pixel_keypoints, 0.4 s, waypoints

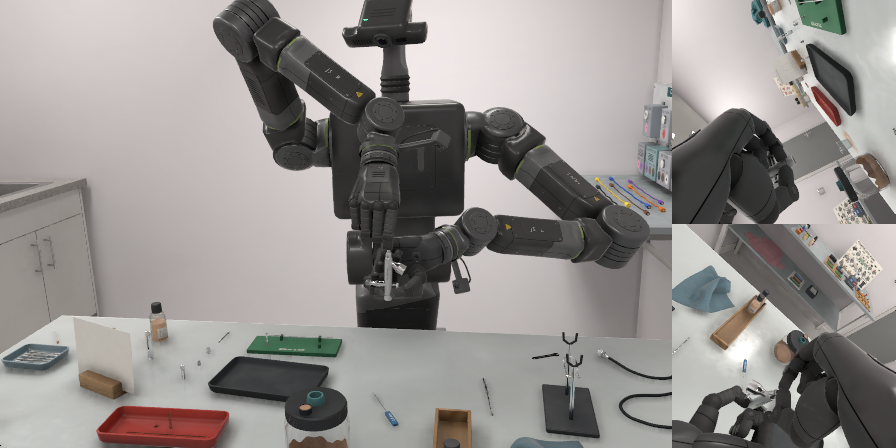R 79 43 973, 1 98 20, -12 20 -97, 0, tips 18 38 106, 20 50 108, 7 44 67, -10 41 60, -21 41 54. L 79 112 986, -36 46 -81, 92 5 -38, 0, tips 19 -36 106, 19 -55 108, 7 -45 62, -10 -43 56, -22 -42 51. Base. Camera 502, -4 -97 -24

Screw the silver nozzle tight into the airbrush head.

R551428501551538501546541503t501502499i500498499m500500500r500500500l500500500 L568546500554603500542602500t501480488i505520485m500501501r500500500l501500501 B500500500
